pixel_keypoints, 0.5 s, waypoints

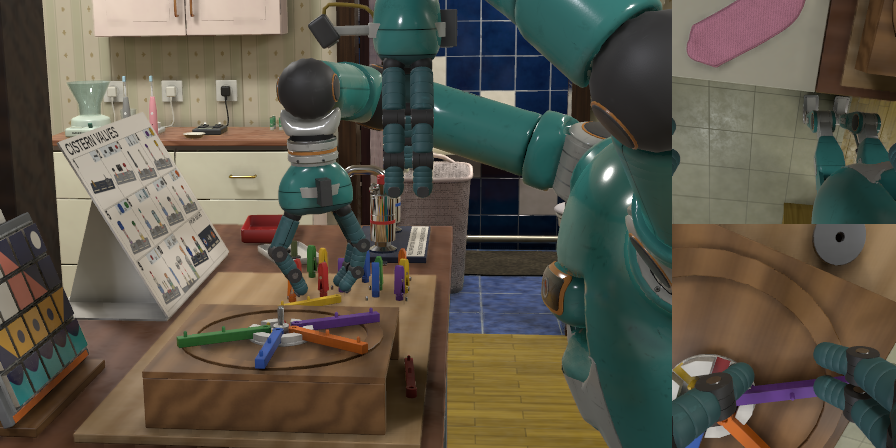R -18 69 1314, 6 97 23, 95 -13 29, 36, tips 0 -27 145, 12 26 147, -12 26 147. L 62 -52 935, 2 98 21, 5 -21 98, 126, tips 0 75 145, 12 -74 147, -12 -74 147. Base. Camera 466, -2 -98 -20

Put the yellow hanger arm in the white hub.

R463438595451570602487570579t500500500i500500500m500500500 L570201500 B500500500
